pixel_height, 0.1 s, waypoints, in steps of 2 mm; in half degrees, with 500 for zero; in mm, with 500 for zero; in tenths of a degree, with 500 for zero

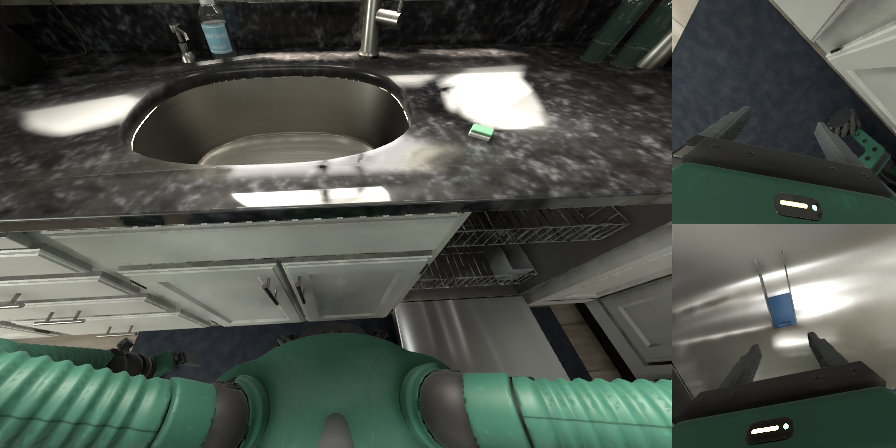R 518 880 -41, 0 100 0, 5 0 -100, 80. L -480 813 23, 1 100 0, 86 0 52, 110. Base. Camera 1157, 0 81 58, 100 0 0

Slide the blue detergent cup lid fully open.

R502399136 L176373172500500500500 B500500500
